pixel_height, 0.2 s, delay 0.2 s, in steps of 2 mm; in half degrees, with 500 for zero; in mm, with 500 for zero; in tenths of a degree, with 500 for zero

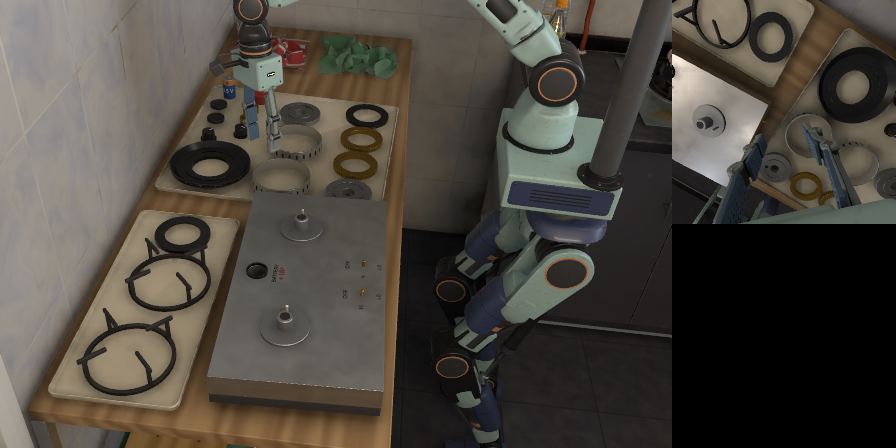R -113 805 1290, 7 99 -8, -63 10 77, 63. Base. Camera 1785, 3 62 78, 100 -5 0

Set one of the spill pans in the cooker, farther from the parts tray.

R237145457499480499500 B500500500
